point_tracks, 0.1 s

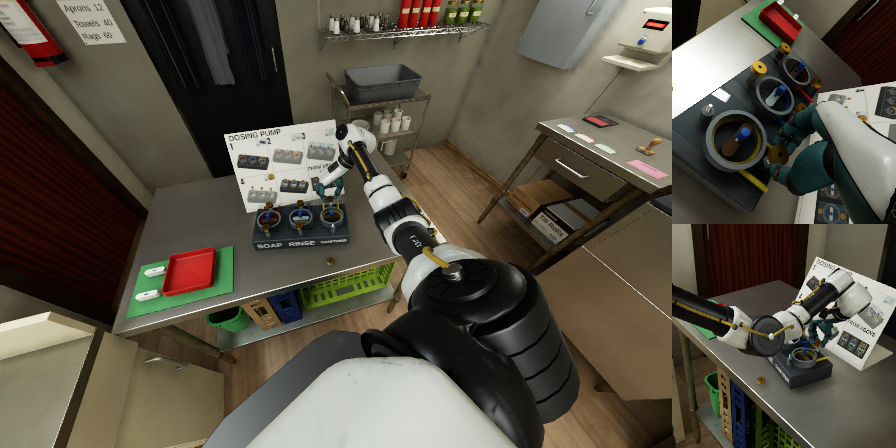R -19 -96 814, 0 65 76, -97 19 -16, 16, tips 14 31 124, 24 64 125, 6 62 125, -10 43 56, -22 41 51. Base. Head -40 50. Camera 682, 0 -64 -77
0: (329.2, 169.1, 0.722)
1: (334.6, 195.6, 0.817)
2: (324.8, 197.3, 0.811)
3: (0.014, 0.031, 0.124)
4: (0.024, 0.064, 0.125)
5: (0.006, 0.062, 0.125)
6: (-0.010, 0.043, 0.056)
7: (-0.022, 0.041, 0.051)
base: (0.000, 0.000, 0.000)
head: (-0.698, 0.872)

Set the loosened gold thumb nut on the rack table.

0: (336.2, 164.1, 0.704)
1: (339.3, 192.3, 0.797)
2: (333.2, 192.8, 0.795)
3: (0.018, 0.057, 0.114)
4: (0.022, 0.051, 0.120)
5: (0.006, 0.050, 0.120)
6: (-0.011, 0.043, 0.055)
7: (-0.021, 0.041, 0.051)
